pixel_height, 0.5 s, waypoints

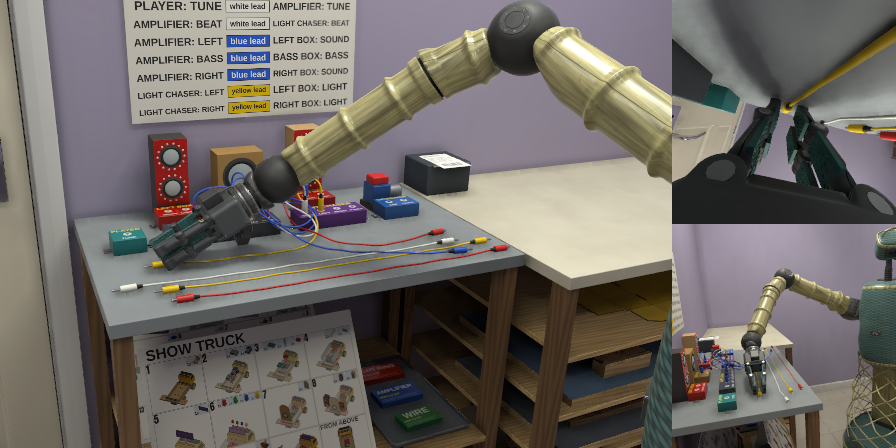R -281 473 1143, -80 48 -36, 41 0 -91, 20. Base. Camera 503, 1 34 94, 100 -3 0

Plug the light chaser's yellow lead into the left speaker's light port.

R168245039500500500480
